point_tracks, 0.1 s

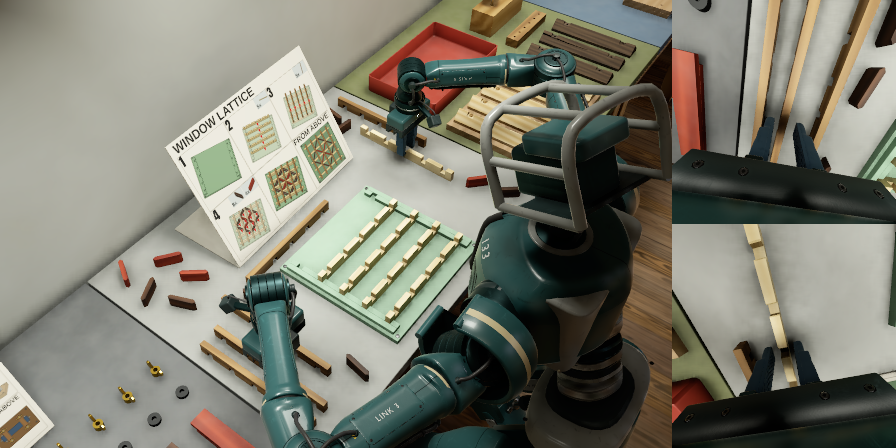R 169 -187 1697, 1 67 74, -64 58 -51, 28. L -104 250 1267, 2 68 74, 62 -59 53, 28. Base. Camera 1161, -1 -67 -74
0: (408.0, 106.0, 1.608)
1: (410.6, 140.4, 1.709)
2: (399.0, 150.6, 1.685)
10: (271.8, 323.6, 1.179)
11: (286.0, 352.6, 1.280)
12: (268.6, 370.8, 1.255)
base: (0.000, 0.000, 0.000)

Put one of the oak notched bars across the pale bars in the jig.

0: (407.7, 109.8, 1.616)
1: (410.3, 143.8, 1.717)
2: (398.8, 154.0, 1.693)
